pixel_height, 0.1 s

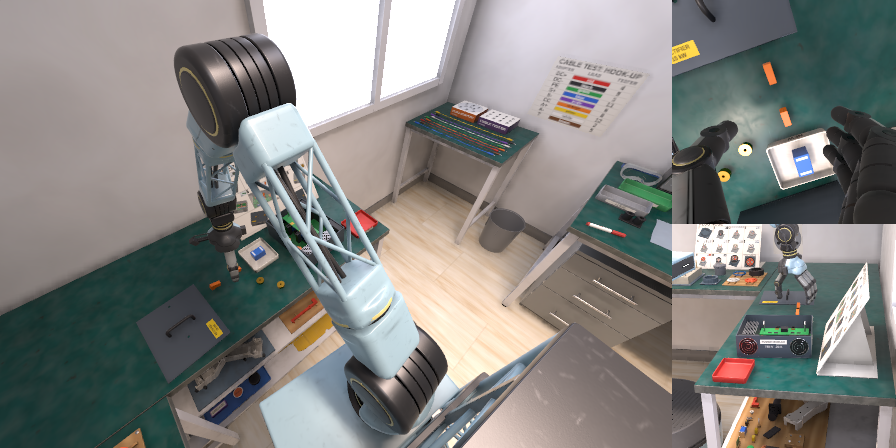R -375 767 554, -14 99 -1, -41 -5 91, 123, tips 0 -76 177, 30 70 178, 0 70 178, -30 70 178. Camera 861, 0 73 69, 100 0 0

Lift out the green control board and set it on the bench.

R239250107500518497485t500507499i500489500m500489500r500489500
